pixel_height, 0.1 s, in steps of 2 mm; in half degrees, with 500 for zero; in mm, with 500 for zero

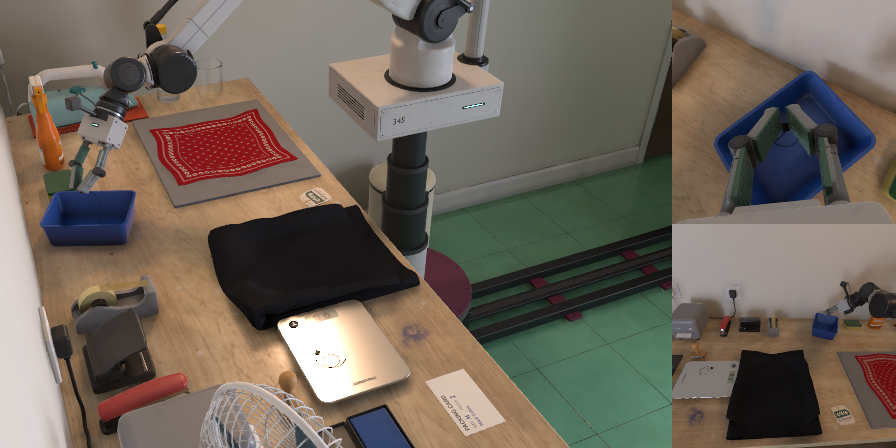R -514 826 1336, -32 70 -63, -89 0 45, 7. Camera 1825, 1 56 83, 100 -1 0

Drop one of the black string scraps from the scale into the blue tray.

R083204477500500500498
